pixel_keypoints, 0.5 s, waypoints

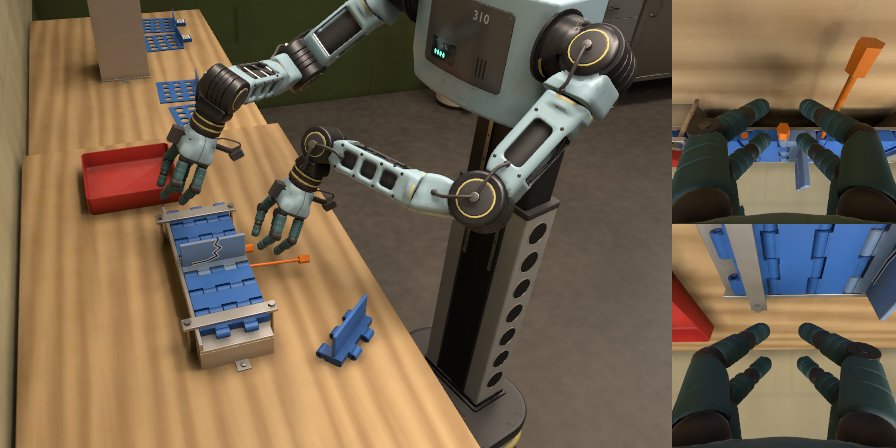R -306 -65 1203, -51 78 36, 34 57 -75, 25, tips 19 -20 132, 19 21 131, -19 21 131, -19 -21 131. L -132 29 1237, -51 78 37, 34 57 -75, 26, tips 19 21 131, 19 -21 131, -19 -21 131, -19 20 131. Base. Camera 836, 5 -80 -60

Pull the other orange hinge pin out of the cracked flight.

R366368499336437501340457498 L451463507425549505418525508t500499500i500500500m500500500r500500500 B500500500
